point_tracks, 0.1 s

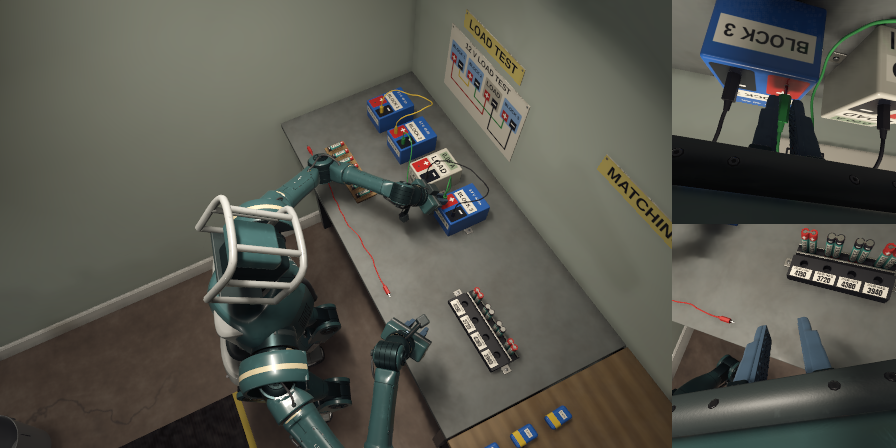R 215 272 1267, 46 -11 88, 80 48 -35, 30. L 346 -81 1577, 72 4 69, -40 -78 47, 13. Base. Camera 1471, -9 -49 -87
0: (401.5, 341.7, 1.161)
1: (408.7, 321.5, 1.276)
2: (425.0, 331.9, 1.259)
10: (419.0, 195.1, 1.494)
11: (438.6, 194.5, 1.584)
12: (443.7, 202.0, 1.569)
base: (0.000, 0.000, 0.000)

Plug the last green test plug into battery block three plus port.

0: (401.5, 341.7, 1.161)
1: (408.6, 321.4, 1.276)
2: (425.0, 331.8, 1.258)
10: (418.8, 196.3, 1.499)
11: (439.2, 197.0, 1.586)
12: (442.4, 201.8, 1.577)
